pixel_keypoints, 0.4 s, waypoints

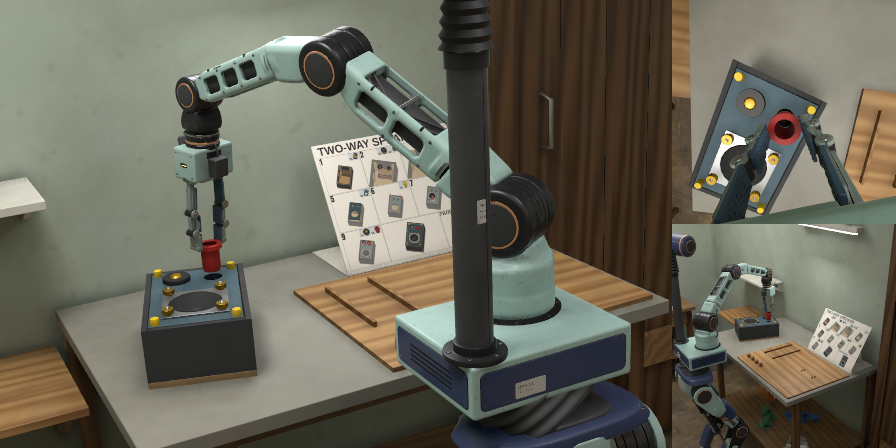R -245 22 1937, 1 93 37, 67 -28 69, 46. Base. Camera 796, -7 -95 -31

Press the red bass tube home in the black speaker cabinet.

R370441503362536505384523501 B500500500
